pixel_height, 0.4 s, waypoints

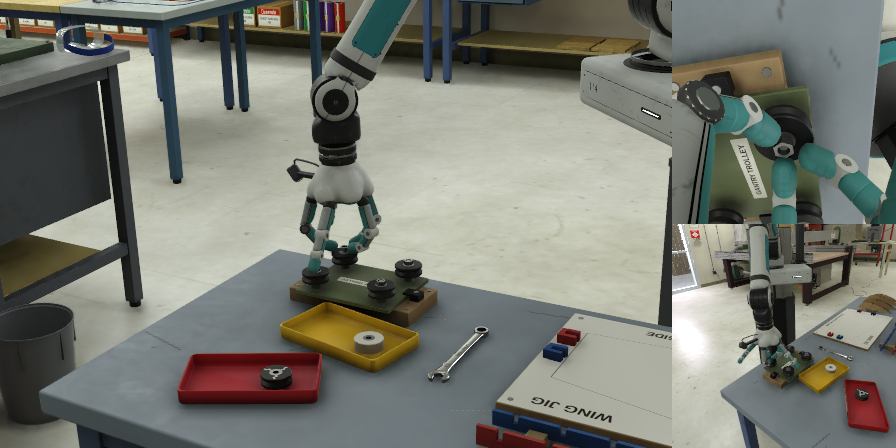R -10 629 1568, 3 100 -4, 100 -3 -9, 20, tips 0 -18 132, 113 -37 129, 11 15 133, -10 14 133, -113 -37 129. Base. Camera 690, -1 35 94, 100 4 0

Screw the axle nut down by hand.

R343250061500500500486t500508501i500500500m495494500r504493500l502500500 B500500500
